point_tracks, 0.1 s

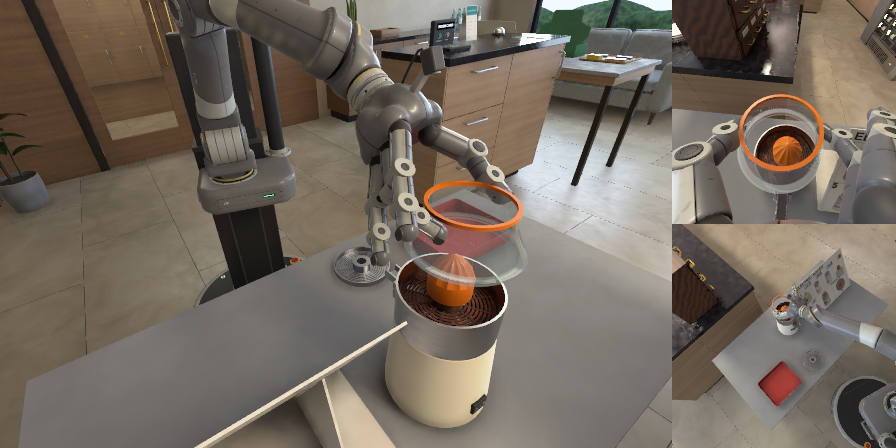R 148 -20 399, 53 80 -29, -80 37 -47, 97, tips 0 -64 176, 30 112 167, 0 56 178, -30 113 166. Camera 536, -6 -83 -55
0: (401.4, 131.2, 0.433)
1: (491.9, 189.4, 0.427)
2: (428.4, 224.2, 0.371)
3: (0.000, -0.064, 0.176)
4: (0.030, 0.112, 0.167)
5: (0.000, 0.056, 0.178)
6: (-0.030, 0.113, 0.166)

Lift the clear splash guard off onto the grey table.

0: (422.7, 109.4, 0.434)
1: (510.1, 168.3, 0.425)
2: (459.3, 196.1, 0.376)
3: (0.000, -0.047, 0.176)
4: (0.030, 0.106, 0.172)
5: (0.000, 0.031, 0.175)
6: (-0.030, 0.105, 0.171)
